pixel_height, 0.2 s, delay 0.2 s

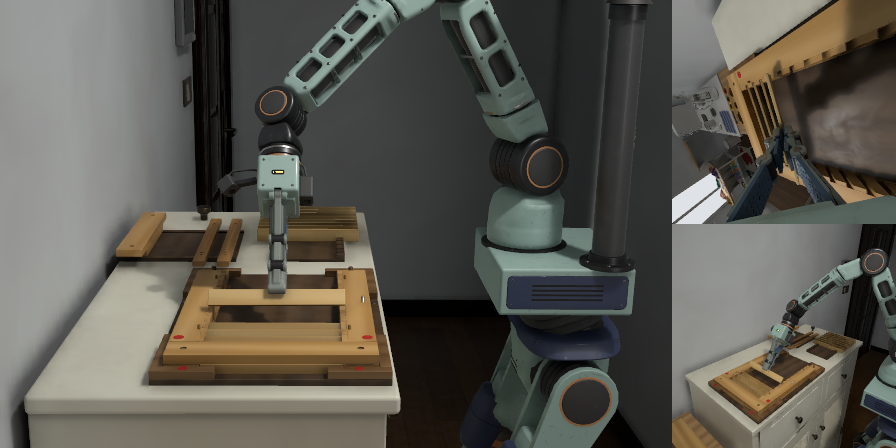R -79 417 1282, 1 77 -64, -1 64 77, 4. Base. Camera 480, 0 25 97, 100 -1 0

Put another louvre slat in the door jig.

R276285059500500500496 B500500500
